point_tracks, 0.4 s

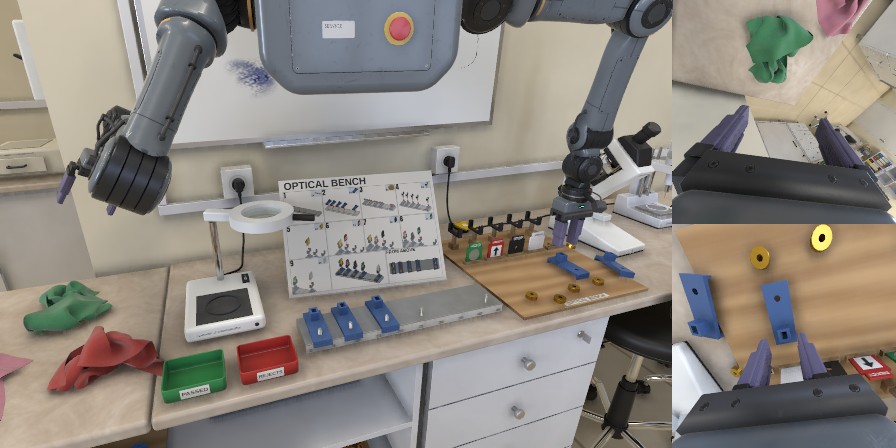R 625 46 1100, 1 92 39, -96 13 -27, 38. L -577 -49 936, -55 80 25, -66 -23 -72, 94. Base. Camera 562, -2 -92 -39
0: (573.5, 198.1, 1.054)
1: (572.6, 238.3, 1.108)
2: (555.4, 241.2, 1.093)
10: (107.4, 158.4, 0.907)
11: (58.0, 194.9, 0.895)
12: (112.1, 208.0, 0.977)
base: (0.000, 0.000, 0.000)

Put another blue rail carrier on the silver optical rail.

0: (570.7, 208.9, 1.066)
1: (569.9, 248.0, 1.121)
2: (553.0, 251.1, 1.105)
10: (107.4, 158.4, 0.907)
11: (57.9, 194.9, 0.895)
12: (112.1, 208.0, 0.977)
